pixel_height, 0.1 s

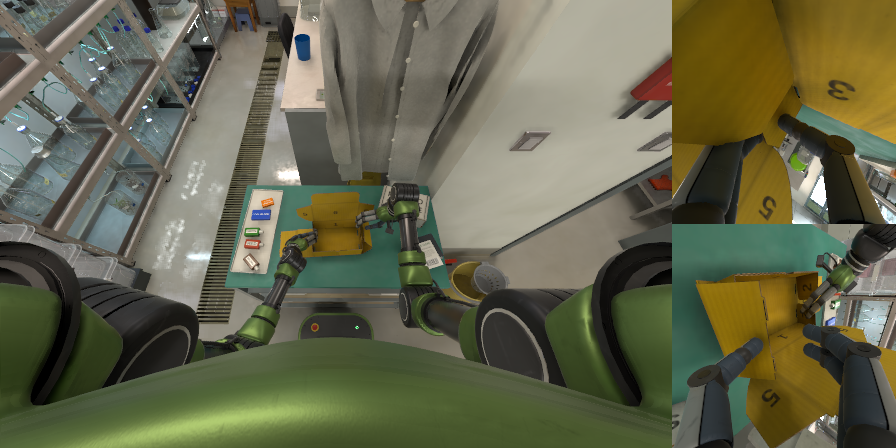R 111 812 407, -72 70 -5, -69 -72 -5, 44, tips 0 -32 146, 12 29 147, -12 29 146. L -108 924 420, 48 52 71, -86 43 27, 0, tips 0 2 141, 12 -10 148, -12 -13 147. Base. Head 0 63. Camera 967, 0 89 45, 100 0 0

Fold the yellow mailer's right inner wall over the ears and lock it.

R378223150500500511499t500502499i500501500m500501500 L311234033501500501500t500481489i500523487m500527488 B500500500 E500500
